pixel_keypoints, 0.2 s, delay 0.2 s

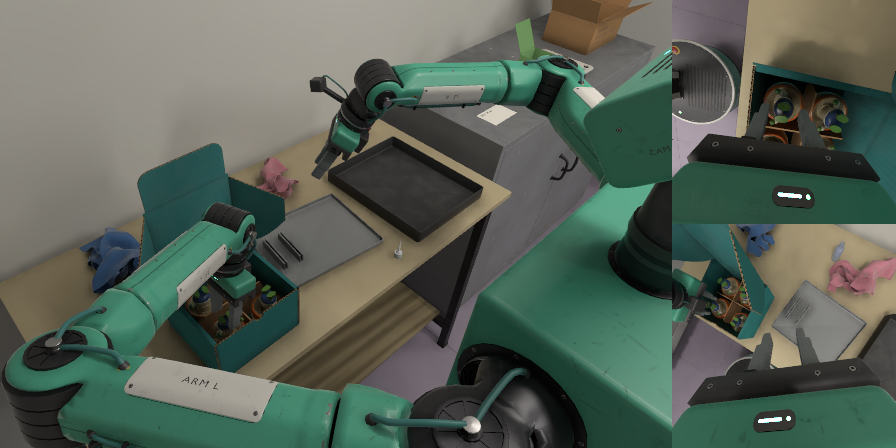R -32 -117 1009, -51 61 60, 12 -65 75, 35. L -212 172 959, -15 80 58, -73 -49 49, 43. Base. Camera 906, 4 -74 -68

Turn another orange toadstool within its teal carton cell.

R514347500 L390574512 B500500500
